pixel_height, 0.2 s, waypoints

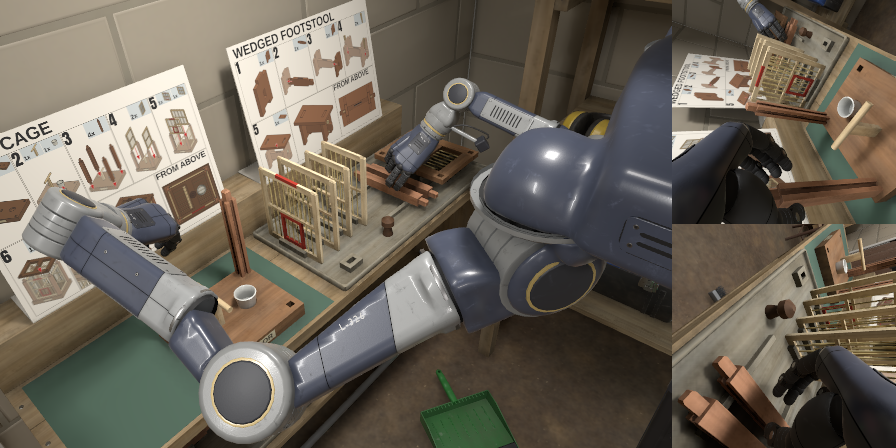R 113 686 1053, -29 86 43, -67 14 -73, 26, tips 15 26 125, 23 67 126, 6 67 126, -10 40 66, -21 39 60. L -325 541 639, -37 86 36, -67 3 -74, 35, tips 15 -22 124, 21 -72 125, 4 -72 125, -13 -72 122, -28 -74 110. Base. Camera 751, -3 61 79, 100 5 0

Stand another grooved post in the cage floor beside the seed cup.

R397186042500499500499t500500500m500500500r500500501l500500500 L149255210500500500501t500501500i500500500m500501500r500500500l500500500 B500500500
